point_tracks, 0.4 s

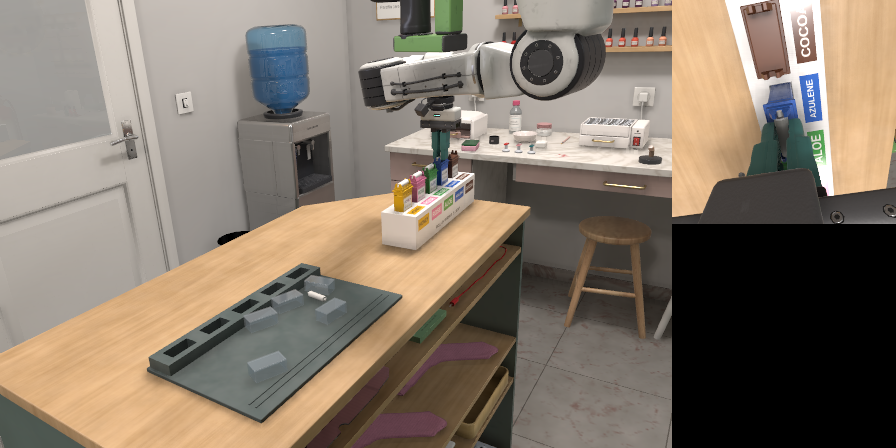R 277 -184 1495, 6 94 35, 85 13 -51, 10. Base. Camera 531, -6 -94 -35
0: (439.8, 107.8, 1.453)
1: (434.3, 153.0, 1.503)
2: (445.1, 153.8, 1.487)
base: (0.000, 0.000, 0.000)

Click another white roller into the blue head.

0: (440.0, 110.4, 1.456)
1: (432.4, 155.3, 1.508)
2: (447.5, 156.4, 1.486)
